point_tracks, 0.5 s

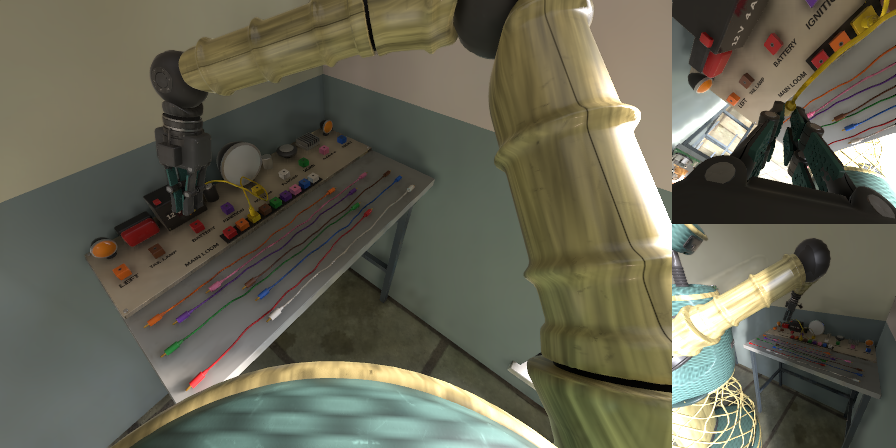R -310 -46 581, -21 85 49, 96 28 -7, 11. Base. Camera 567, 0 -68 -74
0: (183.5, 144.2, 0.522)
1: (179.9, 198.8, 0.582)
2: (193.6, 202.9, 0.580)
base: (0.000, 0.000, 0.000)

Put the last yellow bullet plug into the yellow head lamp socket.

0: (202.6, 129.7, 0.544)
1: (208.2, 179.1, 0.626)
2: (217.6, 179.9, 0.629)
